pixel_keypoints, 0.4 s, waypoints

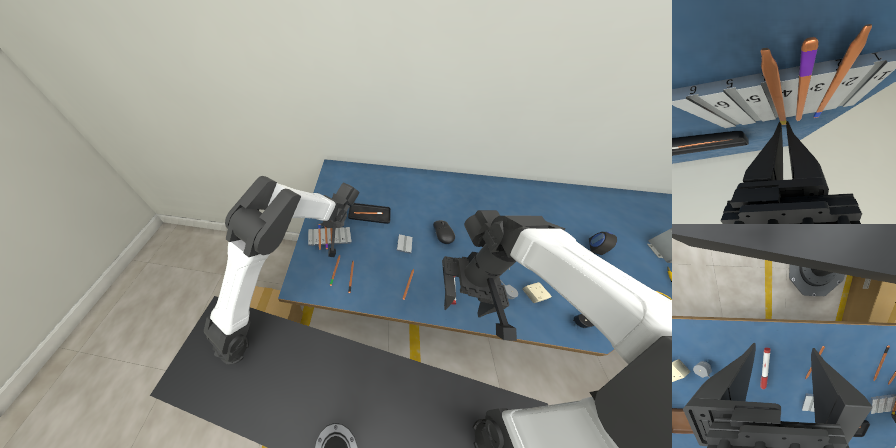R 309 208 543, 0 66 75, -97 -17 15, 75. L -18 2 868, -12 -7 99, -99 -1 -12, 7. Camera 701, 0 -63 -78

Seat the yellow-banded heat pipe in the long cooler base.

R651593500 L498504503493499503497499502
